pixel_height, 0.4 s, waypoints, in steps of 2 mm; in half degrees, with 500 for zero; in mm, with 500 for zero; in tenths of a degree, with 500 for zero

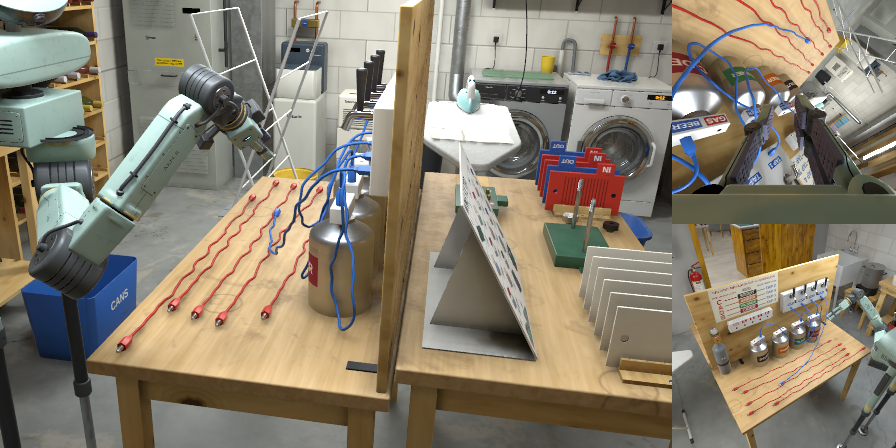R -138 330 1275, 29 58 77, -48 -60 64, 27. Base. Camera 1458, 1 36 93, 100 -3 0

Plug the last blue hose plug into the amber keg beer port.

R261139552465474486500 B500500500
